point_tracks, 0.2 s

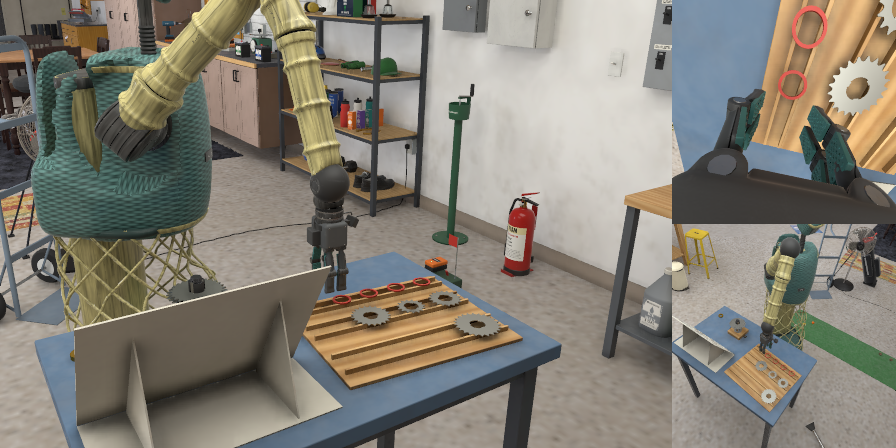R -17 126 1487, -1 94 35, 44 32 -84, 58. Base. Camera 716, 1 -94 -35
0: (328.2, 229.1, 1.445)
1: (320.6, 271.4, 1.519)
2: (335.2, 284.5, 1.454)
base: (0.000, 0.000, 0.000)

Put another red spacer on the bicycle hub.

0: (337.7, 236.4, 1.462)
1: (330.1, 277.7, 1.537)
2: (345.0, 290.9, 1.471)
